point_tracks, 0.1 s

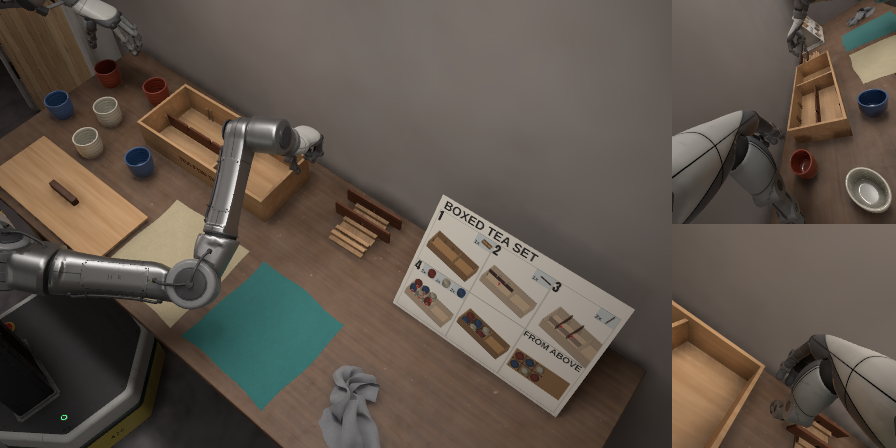R -80 -149 1506, 2 56 83, 60 -67 44, 30, tips 15 27 134, 26 74 136, 7 74 135, -11 43 71. L -596 -472 1663, 2 56 83, -99 -11 10, 104, tips 9 10 133, 25 -112 135, 6 -113 135, -11 -113 131. Base. Camera 1300, -2 -56 -83
0: (298.9, 127.7, 1.407)
1: (295.7, 168.1, 1.495)
2: (308.6, 155.1, 1.517)
3: (0.015, 0.027, 0.134)
4: (0.026, 0.074, 0.136)
5: (0.007, 0.074, 0.135)
6: (-0.011, 0.043, 0.071)
10: (97.4, 8.9, 1.564)
11: (90.8, 45.0, 1.669)
12: (134.7, 48.7, 1.657)
13: (0.009, 0.010, 0.133)
14: (0.025, -0.112, 0.135)
15: (0.006, -0.113, 0.135)
16: (-0.011, -0.113, 0.131)
base: (0.000, 0.000, 0.000)

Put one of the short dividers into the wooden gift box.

0: (313.0, 134.0, 1.394)
1: (309.2, 174.3, 1.483)
2: (322.1, 161.2, 1.504)
3: (0.014, 0.027, 0.134)
5: (0.006, 0.074, 0.135)
6: (-0.011, 0.043, 0.070)
10: (97.4, 8.9, 1.564)
11: (90.8, 45.0, 1.669)
12: (134.6, 48.7, 1.657)
